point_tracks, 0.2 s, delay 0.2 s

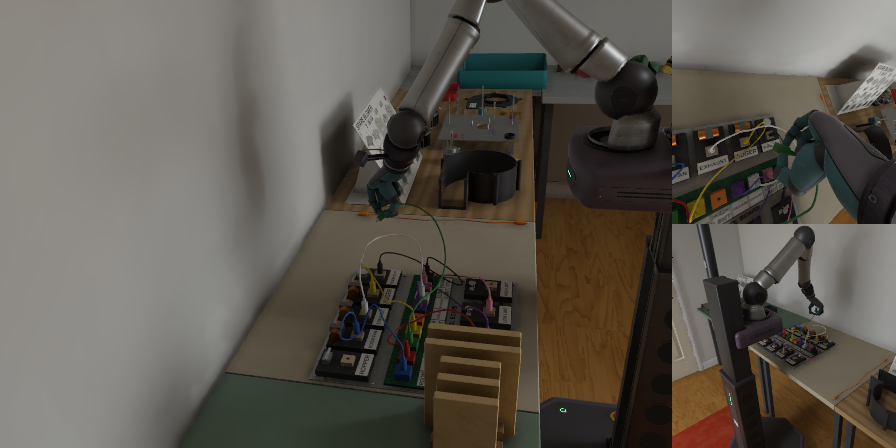R 114 -13 1459, 18 94 28, -47 -17 87, 3, tips 18 34 106, 19 58 108, 6 45 64, -10 43 57, -22 42 52. Base. Camera 885, -6 -89 -46
0: (376.7, 166.2, 1.426)
1: (387.9, 218.1, 1.450)
2: (382.5, 216.4, 1.469)
3: (0.018, 0.034, 0.106)
4: (0.019, 0.058, 0.108)
5: (0.006, 0.045, 0.064)
6: (-0.010, 0.043, 0.057)
7: (-0.022, 0.042, 0.052)
base: (0.000, 0.000, 0.000)

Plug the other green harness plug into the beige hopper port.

0: (348.5, 199.7, 1.298)
1: (368.6, 242.2, 1.368)
2: (359.7, 242.8, 1.375)
3: (0.018, 0.036, 0.105)
4: (0.020, 0.052, 0.105)
5: (0.007, 0.045, 0.065)
7: (-0.021, 0.042, 0.052)
